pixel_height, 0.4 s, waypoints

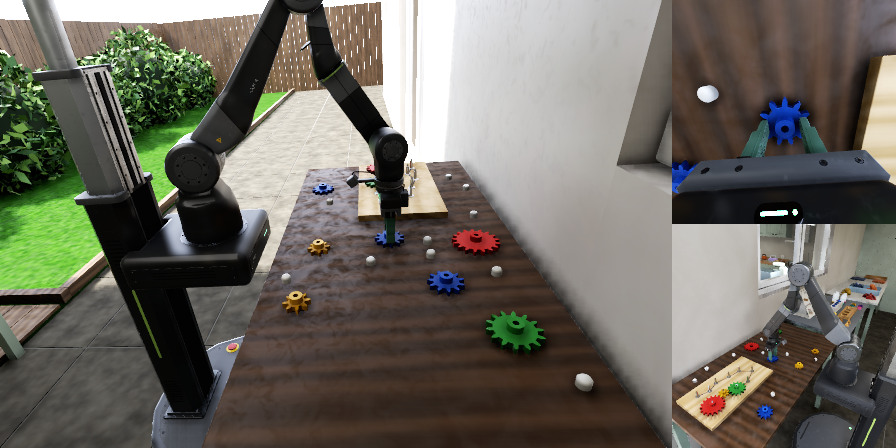R 98 466 829, 0 100 0, 4 0 100, 44. Base. Camera 490, -4 46 89, 100 8 0

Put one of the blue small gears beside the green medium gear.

R389232025500500500456 B500500500
